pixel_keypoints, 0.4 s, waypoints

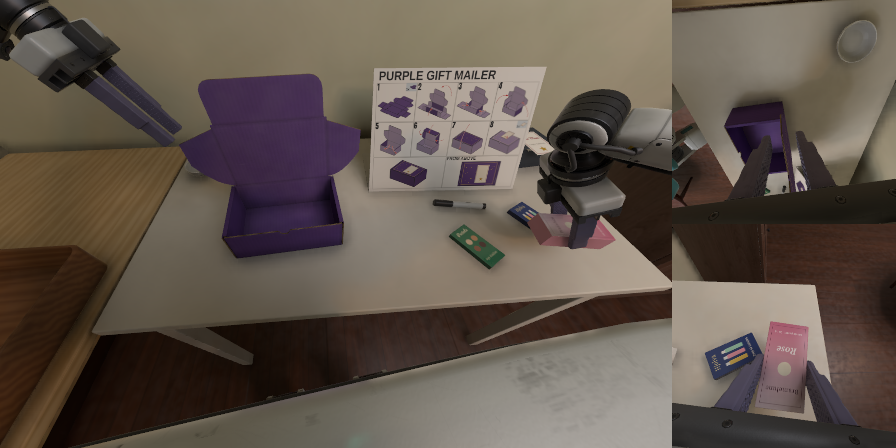R 472 10 457, 55 55 63, -8 78 -62, 59. L -323 -177 431, 45 52 73, -15 -76 64, 36. Base. Camera 1235, 0 -62 -78

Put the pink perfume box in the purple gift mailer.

R747432448729474455751517458 L256266500337351500327373500 B500500499
